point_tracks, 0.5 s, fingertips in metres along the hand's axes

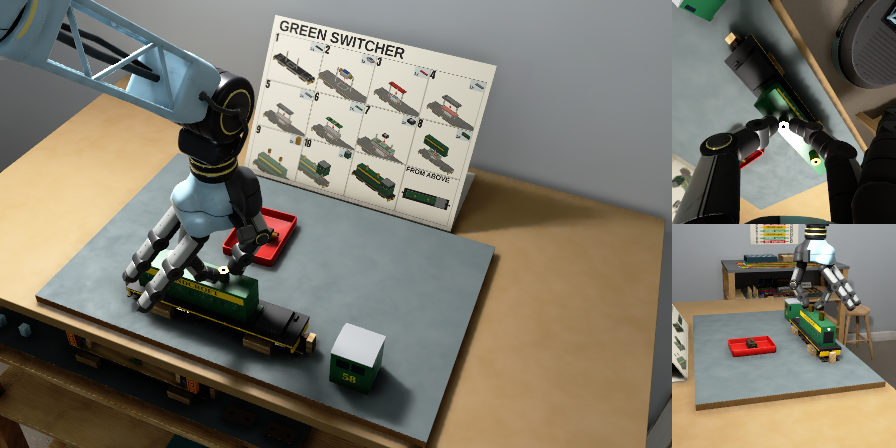R -161 61 1016, -4 74 67, -89 28 -37, 11, tips 0 -19 176, 30 122 159, 0 16 178, -30 122 159. Camera 857, 5 -75 -66
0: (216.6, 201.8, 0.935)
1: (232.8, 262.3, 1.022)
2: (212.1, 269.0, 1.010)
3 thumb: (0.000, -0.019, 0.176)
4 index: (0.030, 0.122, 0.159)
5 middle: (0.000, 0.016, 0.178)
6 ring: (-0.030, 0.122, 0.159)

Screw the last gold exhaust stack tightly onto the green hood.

0: (216.2, 200.9, 0.936)
1: (227.9, 267.7, 1.013)
2: (216.3, 262.6, 1.020)
3 thumb: (0.000, -0.012, 0.173)
4 index: (0.030, 0.106, 0.171)
5 middle: (0.000, 0.004, 0.173)
6 ring: (-0.030, 0.107, 0.170)
